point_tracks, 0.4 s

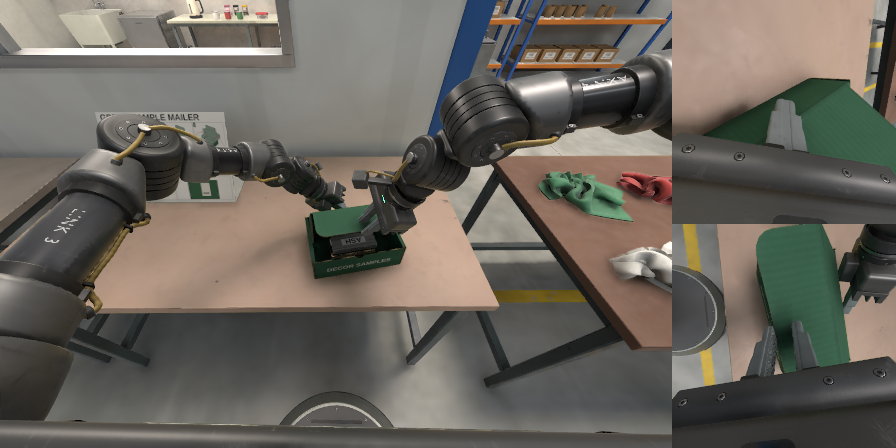R 66 2 527, -39 43 81, -18 -90 39, 20. L 29 -43 749, 62 38 68, 77 -13 -62, 0. Base. Head 1 48. Camera 607, 0 -67 -74
0: (398.1, 194.9, 0.429)
1: (367.3, 232.1, 0.519)
2: (363.1, 215.6, 0.535)
10: (318.5, 190.7, 0.667)
11: (346.8, 208.5, 0.743)
12: (341.7, 209.6, 0.756)
base: (0.000, 0.000, 0.000)
head: (0.016, 0.839)

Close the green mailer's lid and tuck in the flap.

0: (397.7, 221.2, 0.448)
1: (365.4, 242.4, 0.549)
2: (362.4, 226.2, 0.557)
10: (318.9, 191.3, 0.668)
11: (347.2, 209.2, 0.743)
12: (342.1, 210.3, 0.755)
